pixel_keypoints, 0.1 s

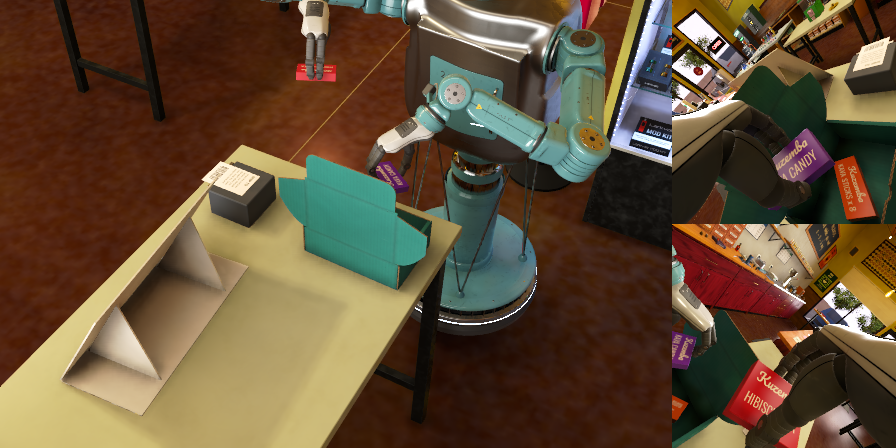R -38 -316 1712, -2 89 45, -8 45 -89, 59, tips 15 -8 124, 21 66 125, 4 68 125. L 109 -106 1743, -13 74 65, 90 -19 39, 47, tips 16 -15 124, 21 -76 125, 4 -77 125. Base. Camera 1385, -1 -71 -71

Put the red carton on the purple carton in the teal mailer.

R481181500483263496479276504t500509502i499493498m500498499 L548384522551446520531454524t500489499i500507499m500504499 B500500500
